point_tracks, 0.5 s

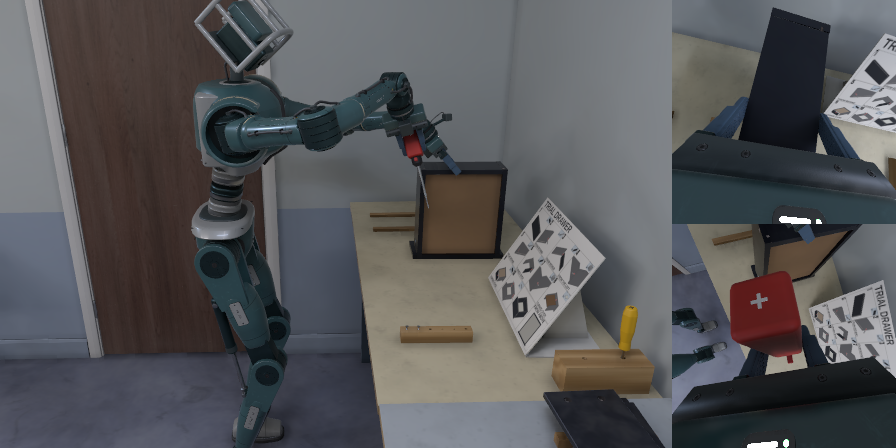R 213 -207 1635, 33 68 65, 94 -24 -23, 42. L 374 -185 1904, 66 70 27, 0 36 -93, 95. Base. Camera 829, -1 -93 -36
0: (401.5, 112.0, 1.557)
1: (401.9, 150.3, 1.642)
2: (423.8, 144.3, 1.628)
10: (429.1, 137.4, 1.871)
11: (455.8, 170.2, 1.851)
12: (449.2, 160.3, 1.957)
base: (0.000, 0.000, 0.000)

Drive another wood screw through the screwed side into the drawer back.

0: (387.3, 98.8, 1.618)
1: (390.7, 139.3, 1.687)
2: (407.0, 131.3, 1.691)
10: (429.0, 137.3, 1.872)
11: (455.3, 169.6, 1.855)
12: (449.2, 160.7, 1.953)
